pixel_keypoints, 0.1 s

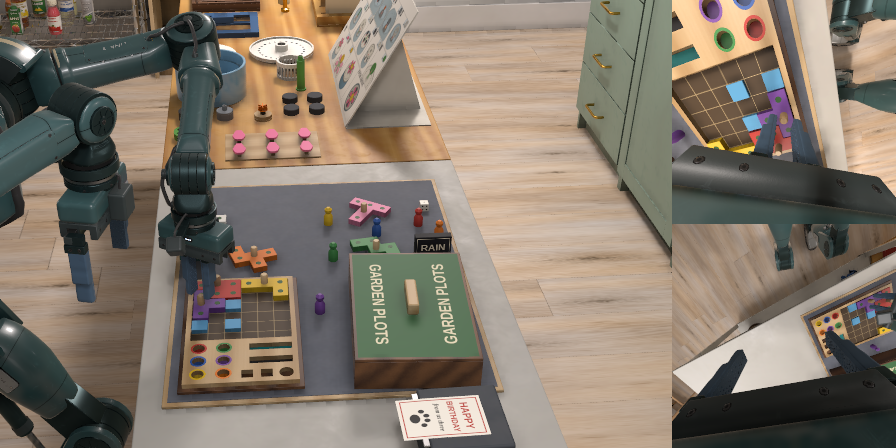R -291 51 1268, 0 85 53, 16 -52 84, 110. L -217 102 1619, 0 85 53, -90 -23 37, 21. Base. Camera 993, 0 -85 -53

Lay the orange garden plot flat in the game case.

R257435500 L371465509365556509386564509
